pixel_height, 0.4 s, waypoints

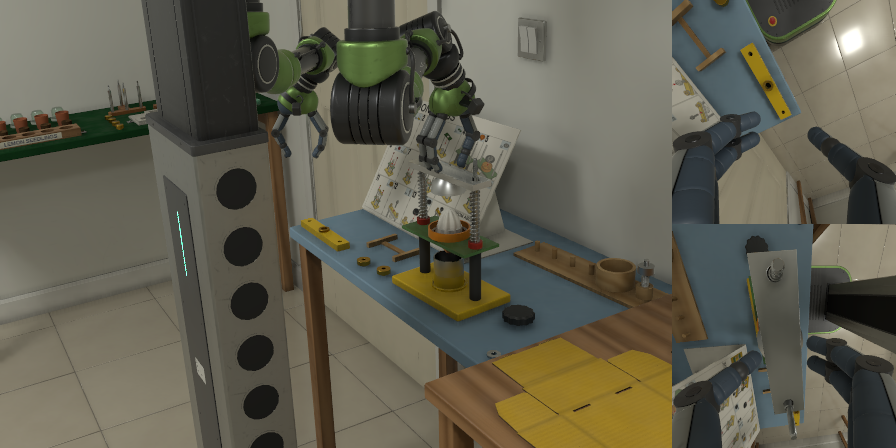R 177 460 1441, -9 99 -6, -85 -11 -52, 46, tips 0 -32 145, 12 31 147, -12 31 147. L -112 524 1790, 0 100 0, -100 0 9, 49, tips 0 33 145, 12 -32 146, -12 -32 146. Base. Camera 732, -2 37 93, 100 7 0

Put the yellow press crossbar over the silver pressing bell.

R438151307501501500507t500496500i500503500m500503500 L313182133499460499499t500500501i500500500m500500500 B500500500
